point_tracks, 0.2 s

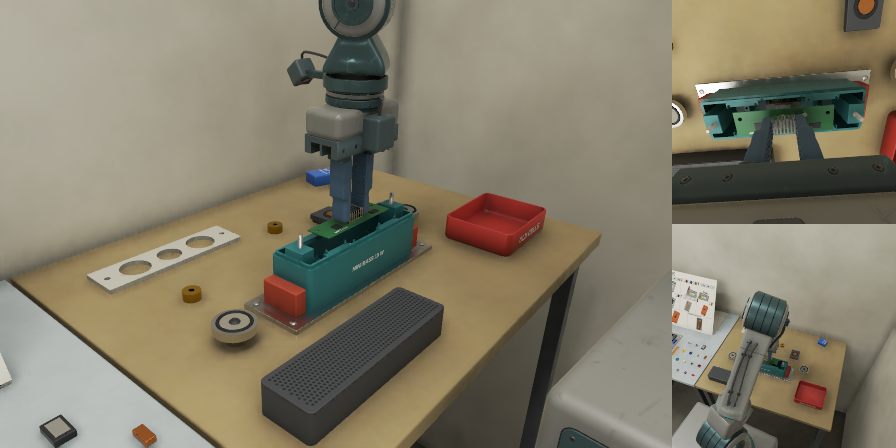R 17 -21 649, -2 91 41, 64 -30 71, 25. Camera 1138, 2 -91 -41
0: (353.6, 103.1, 0.600)
1: (337.6, 210.7, 0.633)
2: (361.2, 200.0, 0.665)

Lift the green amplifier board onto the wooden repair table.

0: (341.5, 65.9, 0.595)
1: (328.4, 175.4, 0.632)
2: (348.3, 168.0, 0.657)
